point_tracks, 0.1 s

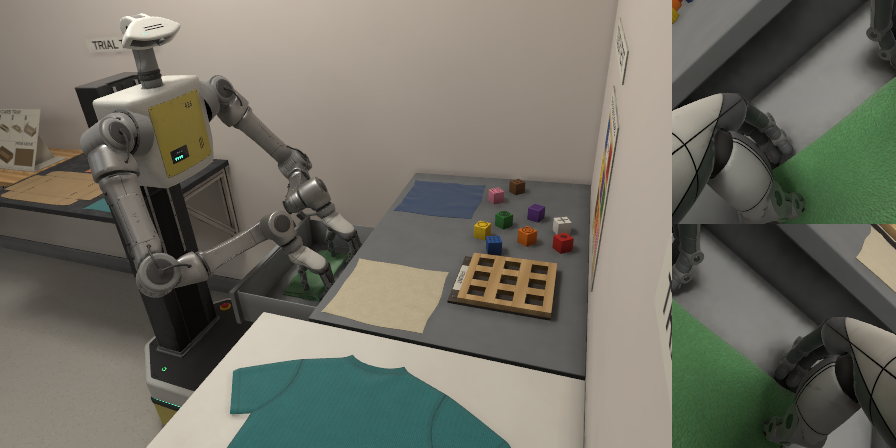R -58 190 1478, 0 86 50, 95 16 -28, 42, tips 14 22 134, 25 80 135, 7 80 135, -11 81 131. L 17 105 1620, 1 85 52, -87 -25 42, 43, tips 14 -21 134, 25 -81 135, 6 -80 135, -11 -81 131. Base. Camera 1528, -11 -88 -47
0: (314.5, 253.1, 1.418)
1: (305.7, 284.6, 1.487)
2: (325.2, 288.8, 1.470)
3: (0.014, 0.022, 0.134)
4: (0.025, 0.080, 0.135)
5: (0.007, 0.080, 0.135)
6: (-0.011, 0.081, 0.131)
10: (340.3, 223.9, 1.558)
11: (331.9, 252.7, 1.633)
12: (348.9, 258.0, 1.607)
13: (0.014, -0.021, 0.134)
14: (0.025, -0.081, 0.135)
15: (0.006, -0.080, 0.135)
16: (-0.011, -0.081, 0.131)
base: (0.000, 0.000, 0.000)

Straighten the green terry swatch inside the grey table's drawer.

0: (314.5, 253.4, 1.418)
1: (305.7, 284.9, 1.488)
2: (325.2, 289.0, 1.470)
3: (0.013, 0.022, 0.134)
6: (-0.011, 0.080, 0.131)
10: (340.3, 224.8, 1.559)
11: (332.0, 253.5, 1.635)
12: (349.0, 258.8, 1.608)
13: (0.013, -0.021, 0.134)
14: (0.024, -0.081, 0.135)
16: (-0.011, -0.080, 0.131)
